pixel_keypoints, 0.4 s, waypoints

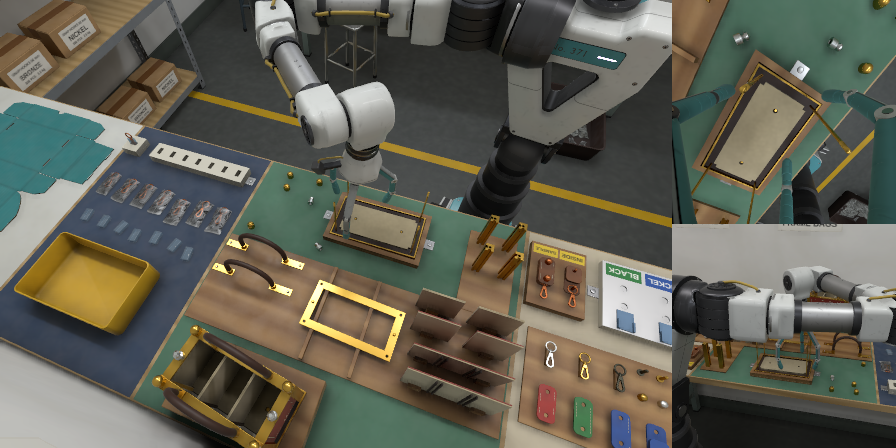R 44 -39 827, -1 47 88, 29 -84 46, 125, tips 0 -75 198, 52 30 200, -60 40 199. Base. Camera 740, -4 -52 -86

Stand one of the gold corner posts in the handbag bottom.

R524368361510468379528392380t500513501i500500499m507491500 B500500500
